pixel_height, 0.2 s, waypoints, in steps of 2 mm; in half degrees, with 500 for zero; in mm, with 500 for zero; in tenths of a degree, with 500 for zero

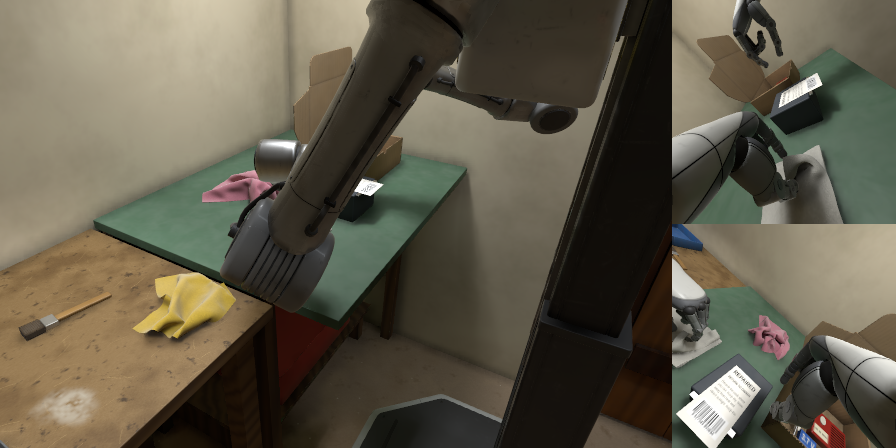R 69 378 1084, 0 100 0, -94 0 33, 17, tips 15 28 134, 17 74 136, 7 47 80, -11 43 71. L -59 495 886, 2 99 14, -16 14 -98, 21, tips 14 -25 134, 17 -77 135, 7 -47 80, -11 -43 71. Base. Camera 1350, 1 50 87, 100 -3 0

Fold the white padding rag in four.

R359138486500500500499t500500500i500500500m500500500r500500500 L303216428500500500495t501498500i500505500m500500500r500500500 B500500500
